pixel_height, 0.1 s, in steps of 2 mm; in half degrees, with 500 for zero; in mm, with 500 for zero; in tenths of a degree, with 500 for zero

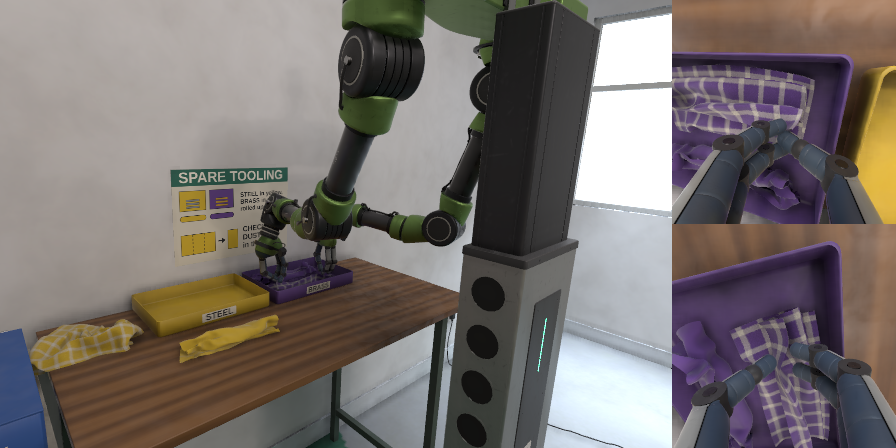R -29 448 1349, -6 100 1, 58 4 -81, 14, tips 0 -16 145, 12 15 146, -12 16 146. L -179 448 1237, 19 97 18, -74 26 -62, 0, tips 0 2 144, 12 -6 148, -12 1 146. Base. Camera 1344, 1 21 98, 100 -4 0

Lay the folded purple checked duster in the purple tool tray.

R322267449499500499499t500500500i500500500m500499500 L275277448t500478485i500523487m500517490 B500500500
